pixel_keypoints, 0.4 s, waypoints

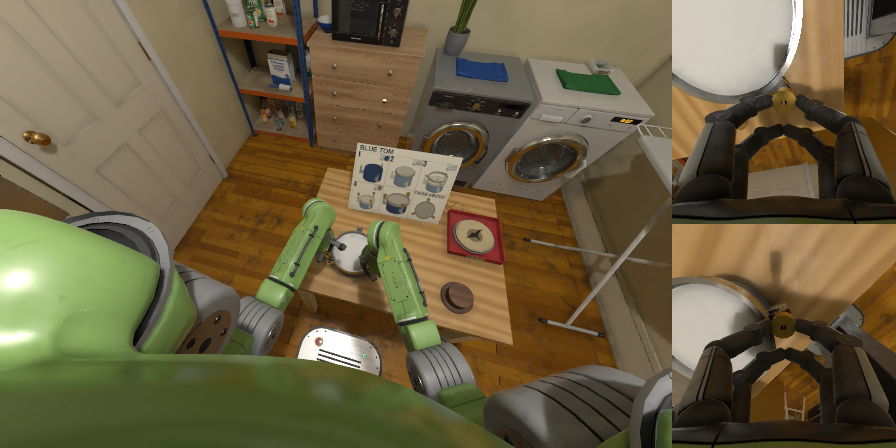R 124 161 797, -1 51 86, 41 78 -47, 21, tips 18 -19 146, 18 18 146, -18 7 142, -18 -5 142. L -49 103 831, 0 51 86, -51 74 -44, 21, tips 19 18 147, 18 -19 146, -18 -6 142, -18 6 142. Base. Camera 1638, 0 -51 -86

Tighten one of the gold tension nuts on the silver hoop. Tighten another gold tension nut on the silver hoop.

R539539511535554506531564515t500513494i500480492m500492496r500508496 L488514505486537515494536495t499485494i500520492m500506498r500494498 B500500500
